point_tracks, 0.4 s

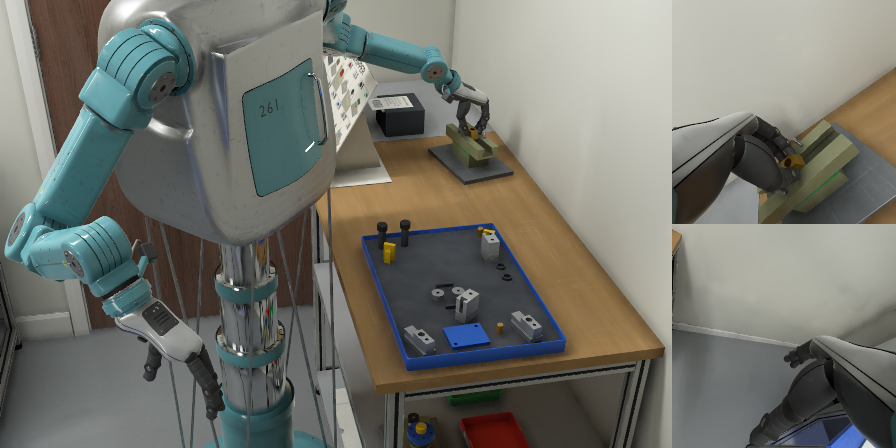R -206 222 1169, 1 85 52, 84 28 -47, 96, tips 15 -12 123, 21 106 124, 4 106 125. L 344 -239 2196, 8 82 57, -93 27 -26, 14, tips 15 -31 124, 24 -61 126, 6 -60 126. Base. Camera 1888, -1 -85 -52
0: (171.7, 316.9, 1.107)
1: (149.4, 372.8, 1.196)
2: (214.7, 404.5, 1.142)
3: (0.015, -0.012, 0.123)
4: (0.021, 0.106, 0.124)
5: (0.004, 0.106, 0.125)
10: (472.3, 84.8, 2.128)
11: (465.6, 129.8, 2.191)
12: (477.7, 126.6, 2.200)
13: (0.015, -0.031, 0.124)
14: (0.024, -0.061, 0.126)
15: (0.006, -0.060, 0.126)
base: (0.000, 0.000, 0.000)

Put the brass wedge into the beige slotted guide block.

0: (171.9, 316.8, 1.107)
1: (149.5, 372.7, 1.197)
2: (214.8, 404.4, 1.142)
10: (472.2, 85.2, 2.128)
11: (464.5, 130.4, 2.191)
12: (478.6, 126.6, 2.202)
13: (0.015, -0.029, 0.124)
14: (0.024, -0.064, 0.126)
15: (0.007, -0.063, 0.126)
